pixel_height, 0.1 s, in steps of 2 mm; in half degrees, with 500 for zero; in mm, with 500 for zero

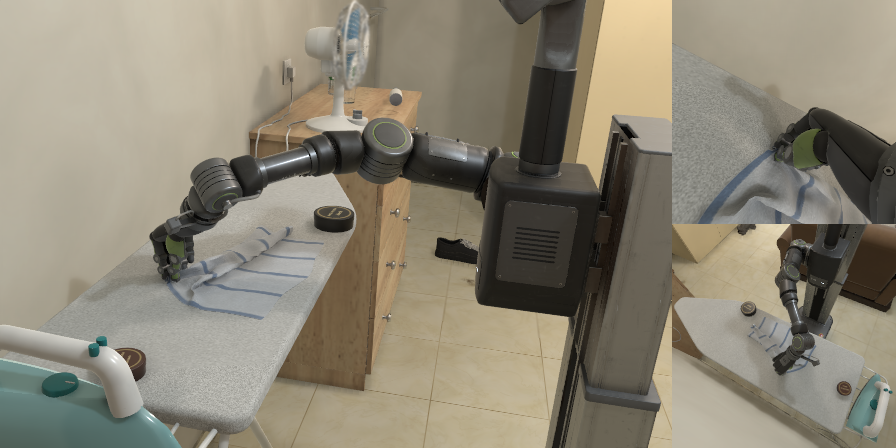R -267 523 1065, 0 100 0, -77 0 64, 0, tips 15 42 113, 25 55 111, 6 58 114, -11 51 111, -28 53 98. Camera 1418, 1 37 93, 100 -4 0

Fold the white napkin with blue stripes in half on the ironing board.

R171272447500500500500t502510496i499494498m500498499r500500500l500501501
